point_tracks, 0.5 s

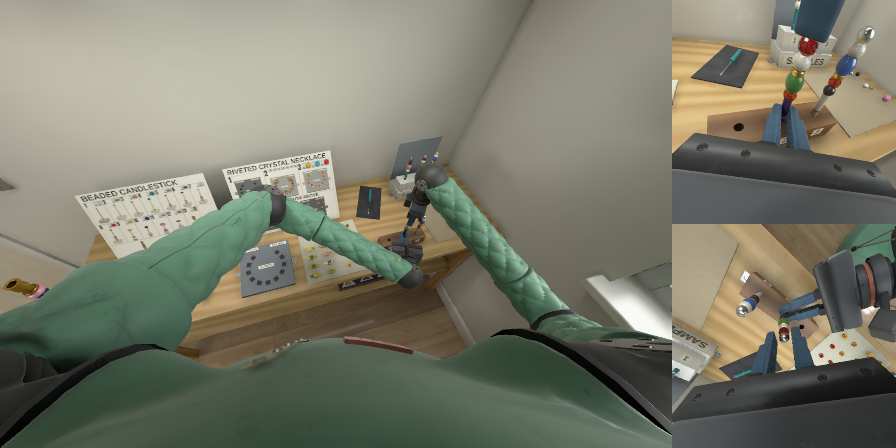R 275 -14 822, 0 56 83, -39 76 -52, 21. L 273 49 902, 17 -58 80, 98 14 -10, 10. Base. Camera 847, 0 -56 -83
0: (420.1, 197.7, 0.723)
1: (411.2, 214.9, 0.833)
2: (408.7, 223.3, 0.812)
10: (405.3, 255.9, 0.807)
11: (406.6, 235.7, 0.901)
12: (399.1, 234.6, 0.904)
base: (0.000, 0.000, 0.000)

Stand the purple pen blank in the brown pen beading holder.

0: (420.5, 197.7, 0.723)
1: (406.1, 215.3, 0.832)
2: (414.3, 222.8, 0.813)
10: (405.5, 255.9, 0.807)
11: (405.6, 235.5, 0.902)
12: (400.4, 234.7, 0.904)
